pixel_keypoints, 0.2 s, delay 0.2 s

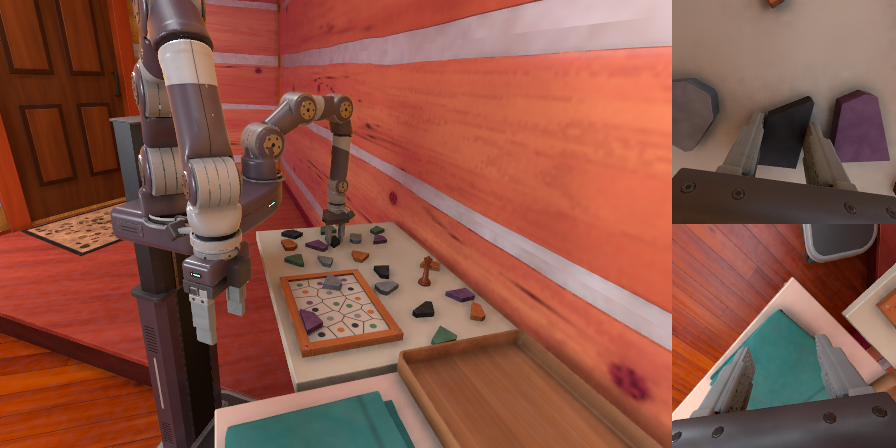R -178 151 565, -6 92 38, 33 -34 88, 65. L -5 60 1423, -6 93 37, -90 11 -42, 42. Base. Camera 614, 5 -92 -38

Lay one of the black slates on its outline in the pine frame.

R382540500369666500402620500 L499469489492513492504511488 B500500500
